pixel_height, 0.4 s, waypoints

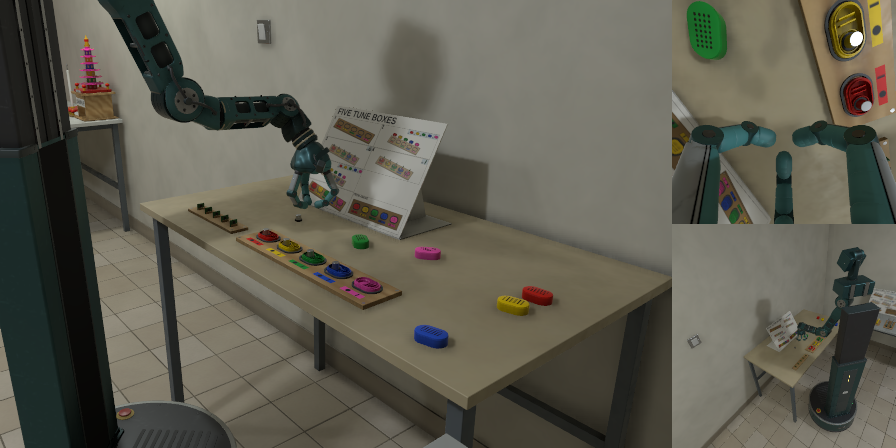R -63 430 1385, -2 100 -4, -97 -1 23, 22, tips 0 -19 136, 17 10 136, -17 10 136. Base. Camera 495, 0 32 95, 100 0 0

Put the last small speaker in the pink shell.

R300200057503487498501t500500500i500500500m500500500 B500500500
